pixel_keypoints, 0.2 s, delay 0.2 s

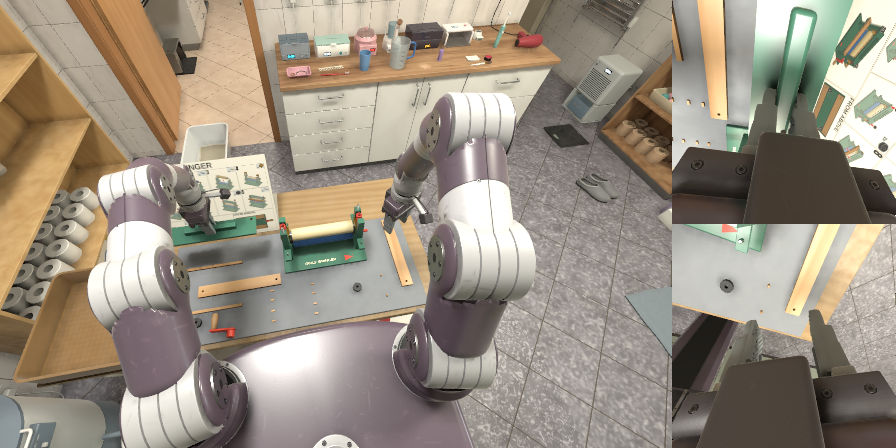R 172 -3 821, 0 56 83, 77 -53 35, 50. L -398 12 896, -1 56 83, -18 -82 55, 18. Base. Camera 1812, 0 -56 -83

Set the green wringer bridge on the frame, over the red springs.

R566458500549506500566488500 L379439422394475426393484436 B500500500
